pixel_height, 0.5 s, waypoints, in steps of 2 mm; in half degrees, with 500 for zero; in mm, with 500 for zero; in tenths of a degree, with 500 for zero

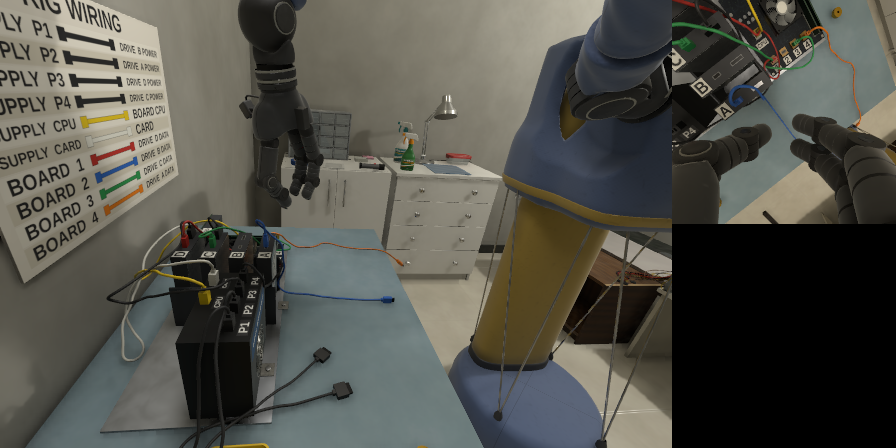R -66 177 532, 12 97 19, 54 -22 81, 21, tips 0 -25 177, 15 18 178, -15 18 178. Base. Camera 1231, 3 41 91, 100 -7 0

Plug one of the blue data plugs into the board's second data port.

R288191527488538482490t500506499i500498500m500498500 B500500500
